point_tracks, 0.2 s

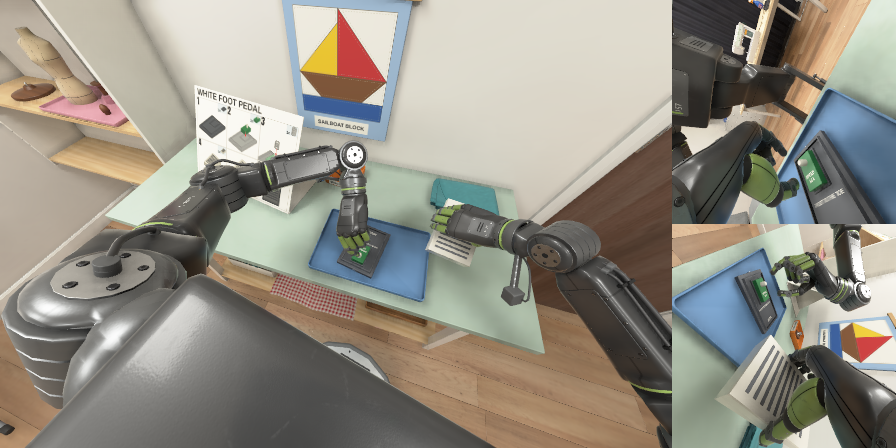R 302 20 561, 28 5 96, -89 -36 28, 96, tips 14 -10 123, 21 102 125, 4 99 126, -13 99 123, -27 92 108. L 63 55 589, 43 69 58, 42 -72 55, 22, tips 15 -21 124, 15 -73 125, 6 -43 74, -10 -40 66, -22 -40 59. Base. Head 28 54. Camera 590, 0 -59 -81
0: (469.6, 230.0, 0.446)
1: (480.1, 239.7, 0.545)
2: (432.1, 222.6, 0.577)
3: (0.014, -0.010, 0.123)
4: (0.021, 0.102, 0.125)
5: (0.004, 0.099, 0.126)
6: (-0.013, 0.099, 0.123)
7: (-0.027, 0.092, 0.108)
10: (339.9, 210.7, 0.519)
11: (361.6, 237.8, 0.600)
12: (356.0, 250.0, 0.577)
13: (0.015, -0.021, 0.124)
14: (0.015, -0.073, 0.125)
15: (0.006, -0.043, 0.074)
16: (-0.010, -0.040, 0.066)
17: (-0.022, -0.040, 0.059)
base: (0.000, 0.000, 0.000)
head: (0.482, 0.943)

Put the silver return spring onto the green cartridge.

0: (469.7, 230.0, 0.446)
1: (476.9, 238.5, 0.548)
2: (435.1, 223.6, 0.576)
3: (0.012, 0.030, 0.126)
4: (0.021, 0.087, 0.128)
5: (0.005, 0.077, 0.125)
6: (-0.012, 0.089, 0.124)
7: (-0.027, 0.094, 0.107)
10: (337.4, 208.0, 0.522)
11: (359.6, 232.5, 0.608)
12: (356.3, 245.0, 0.584)
14: (0.015, -0.072, 0.125)
17: (-0.021, -0.039, 0.060)
head: (0.481, 0.943)
